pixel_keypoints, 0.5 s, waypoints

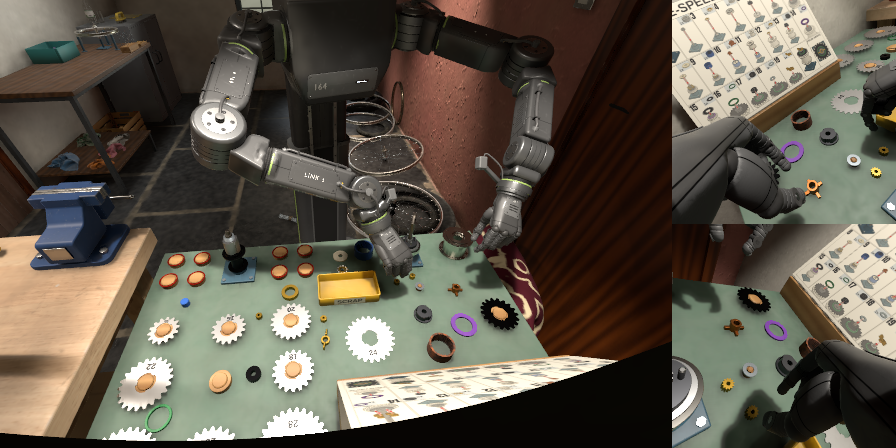R 139 103 703, 11 70 71, 59 53 -61, 11, tips 13 23 105, 12 57 105, 6 36 62, -8 34 55, -18 33 50. L 305 41 669, -34 67 66, 13 -66 74, 11, tips 12 -22 105, 12 -56 106, 6 -36 63, -8 -34 55, -18 -33 50. Base. Camera 1404, 0 -75 -66

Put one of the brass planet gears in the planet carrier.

R561534551557576542563587548t500500500i500500500m500500500r500500500l500500500 L678467500637517504640536496t500500500i500500500m500500500l500500500 B500500500
